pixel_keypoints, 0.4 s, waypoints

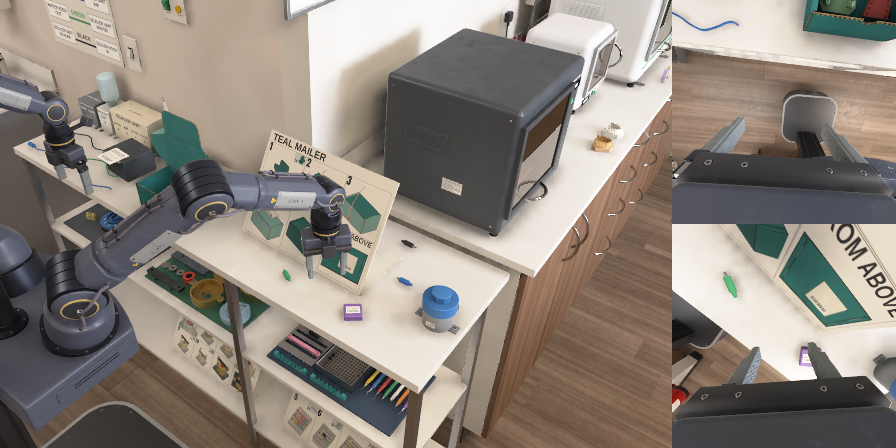R -22 112 1445, 0 79 62, 98 -11 14, 67. L -705 -113 1628, 1 79 62, 80 36 -47, 110. Base. Camera 1937, -1 -79 -62

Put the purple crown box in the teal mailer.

R518542481499600485535600477 L228379500 B500500500
